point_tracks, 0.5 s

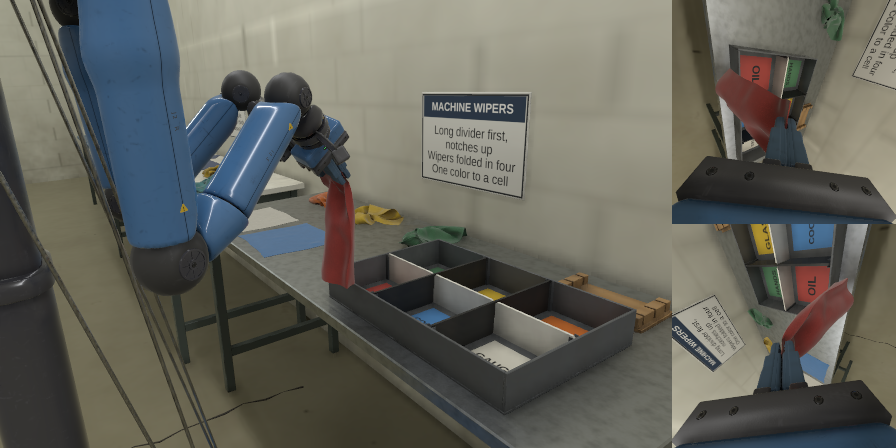R 8 -97 959, 38 48 79, -61 77 -18, 6. L -33 -115 1025, 66 63 41, 62 -77 18, 3. Base. Camera 512, -5 -96 -29
0: (313.6, 135.6, 0.864)
1: (343.0, 168.7, 0.961)
2: (334.9, 178.7, 0.957)
10: (278.5, 127.8, 0.976)
11: (322.4, 164.1, 1.027)
12: (315.7, 172.2, 1.023)
base: (0.000, 0.000, 0.000)

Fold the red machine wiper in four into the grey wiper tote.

0: (325.7, 150.3, 0.892)
1: (351.3, 186.1, 0.985)
2: (344.8, 193.3, 0.980)
10: (290.7, 142.4, 1.002)
11: (330.5, 180.7, 1.050)
12: (324.2, 187.4, 1.046)
